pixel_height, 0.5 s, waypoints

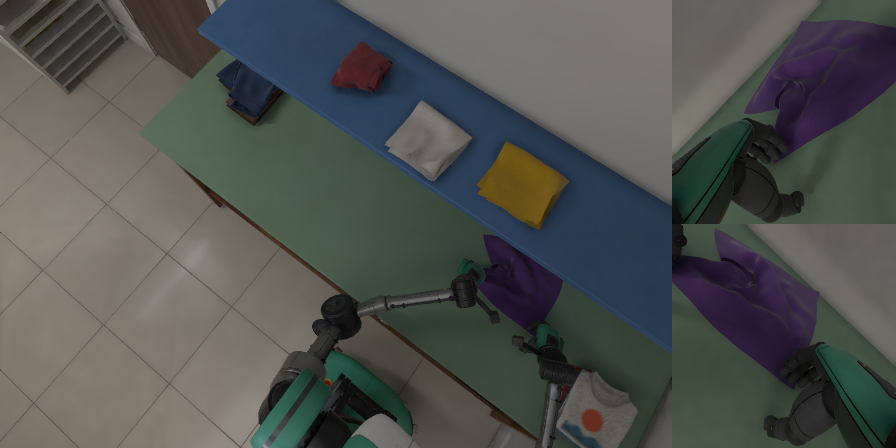R 563 1200 -15, -6 99 -10, 58 12 81, 51, tips 15 14 124, 21 80 125, 4 80 125, -12 81 121, -28 82 109. L 392 1200 147, -7 99 -8, -71 -10 -70, 51, tips 15 -14 124, 21 -82 126, 4 -79 125, -13 -81 122, -27 -82 109. Base. Camera 1219, 0 96 27, 100 0 0

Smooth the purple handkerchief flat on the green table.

R523342017499500501499t500499500i500498500m500500500r500500500l500501500 L458291017499496501498t500500500i500505499m500501500r500500500l500500500
